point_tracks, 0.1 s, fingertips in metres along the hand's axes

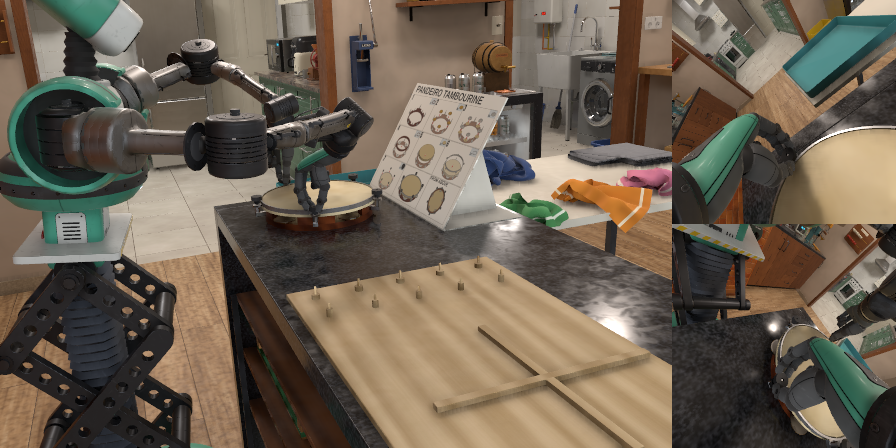R -47 -40 1392, 4 94 33, -75 -19 63, 14, tips 16 33 123, 24 61 124, 6 63 124, -10 40 62, -21 39 56. L -129 -115 1647, 5 94 34, 27 31 -91, 14, tips 14 -32 124, 25 -62 126, 6 -60 125, -10 -40 63, -21 -39 57. Base. Camera 444, -6 -95 -30
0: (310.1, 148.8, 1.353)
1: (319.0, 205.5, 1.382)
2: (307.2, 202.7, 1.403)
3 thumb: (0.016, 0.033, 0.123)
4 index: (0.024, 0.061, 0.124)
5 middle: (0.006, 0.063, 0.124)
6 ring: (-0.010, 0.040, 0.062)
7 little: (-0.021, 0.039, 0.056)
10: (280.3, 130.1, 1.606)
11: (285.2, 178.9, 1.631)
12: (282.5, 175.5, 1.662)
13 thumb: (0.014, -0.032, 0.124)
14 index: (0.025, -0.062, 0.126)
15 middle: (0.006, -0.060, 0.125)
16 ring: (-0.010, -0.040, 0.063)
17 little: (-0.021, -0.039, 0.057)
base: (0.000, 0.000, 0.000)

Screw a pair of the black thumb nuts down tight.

0: (309.5, 148.5, 1.353)
1: (315.5, 204.7, 1.385)
2: (310.5, 202.5, 1.401)
3 thumb: (0.018, 0.063, 0.110)
4 index: (0.021, 0.048, 0.119)
5 middle: (0.006, 0.046, 0.117)
6 ring: (-0.010, 0.040, 0.059)
7 little: (-0.020, 0.039, 0.054)
10: (279.7, 129.8, 1.606)
11: (283.7, 178.0, 1.637)
12: (284.1, 175.9, 1.655)
13 thumb: (0.019, -0.064, 0.109)
14 index: (0.020, -0.041, 0.117)
15 middle: (0.005, -0.046, 0.117)
16 ring: (-0.010, -0.040, 0.060)
17 little: (-0.020, -0.040, 0.055)
